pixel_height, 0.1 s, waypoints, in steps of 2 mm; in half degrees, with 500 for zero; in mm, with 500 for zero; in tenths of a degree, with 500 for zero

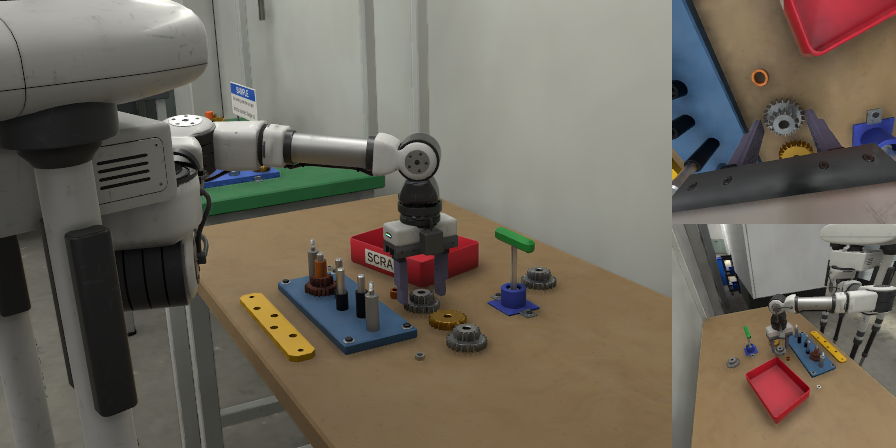R 114 491 1182, 0 100 0, 92 0 40, 59. Base. Camera 1340, -2 30 95, 100 5 0

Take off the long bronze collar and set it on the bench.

R420291425500500500500 B500500500
